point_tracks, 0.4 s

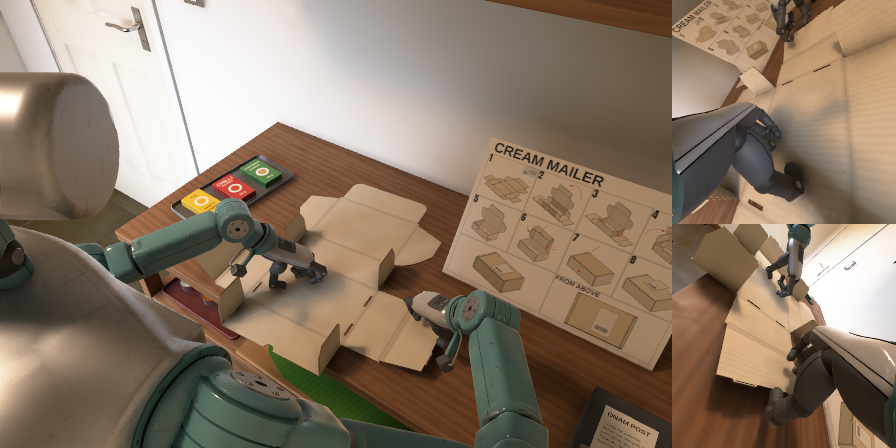R 175 204 984, 9 62 78, -57 -61 55, 31, tips 15 15 108, 16 78 107, 6 44 74. L -81 133 1114, 3 74 68, -99 12 -9, 29, tips 15 -16 107, 16 -77 107, 6 -44 74. Base. Camera 847, -3 -74 -68
0: (430.9, 298.8, 0.891)
1: (436.6, 340.7, 0.970)
2: (418.6, 321.2, 0.998)
3: (0.015, 0.015, 0.108)
4: (0.016, 0.078, 0.107)
5: (0.006, 0.044, 0.074)
10: (292.4, 245.7, 1.033)
11: (285.7, 286.9, 1.112)
12: (308.7, 283.8, 1.116)
13: (0.015, -0.016, 0.107)
14: (0.016, -0.077, 0.107)
15: (0.006, -0.044, 0.074)
base: (0.000, 0.000, 0.000)

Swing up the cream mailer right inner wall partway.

0: (414.2, 276.9, 0.879)
1: (420.5, 320.4, 0.960)
2: (403.9, 302.4, 0.986)
3: (0.017, 0.018, 0.106)
4: (0.016, 0.078, 0.108)
10: (292.4, 247.6, 1.036)
11: (285.6, 288.7, 1.115)
12: (308.7, 285.6, 1.119)
13: (0.016, -0.016, 0.107)
14: (0.016, -0.078, 0.108)
